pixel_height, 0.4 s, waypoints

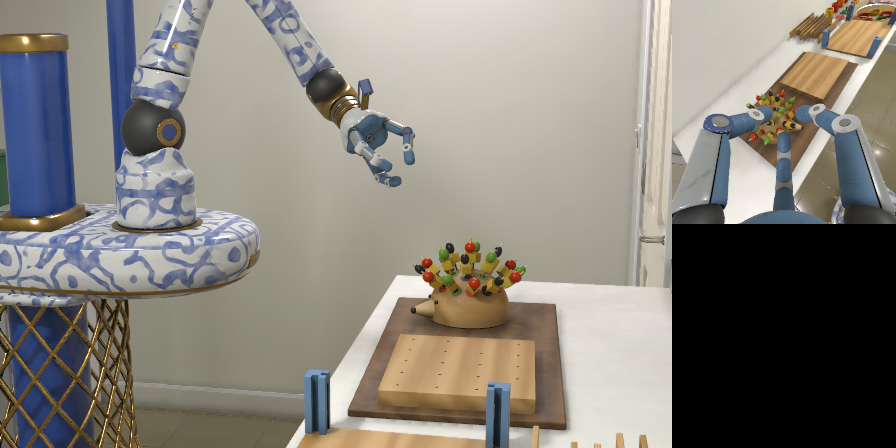R 98 251 1671, 47 47 -75, -80 59 -12, 32, tips 0 -24 147, 21 12 147, -21 12 147. Base. Camera 503, 0 20 98, 100 1 0

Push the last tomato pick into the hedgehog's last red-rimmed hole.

done
